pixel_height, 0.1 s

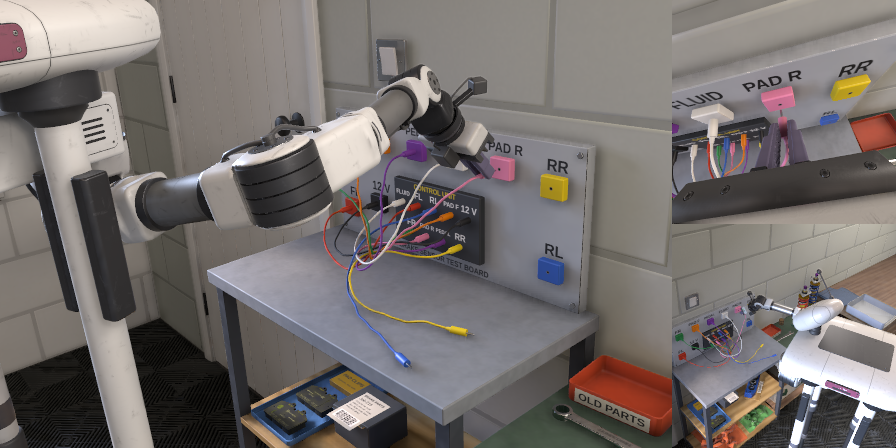R 229 329 1127, 55 71 44, 62 1 -79, 11. Camera 572, -2 34 94, 100 7 0

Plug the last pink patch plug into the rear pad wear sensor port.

R485168243500500500489
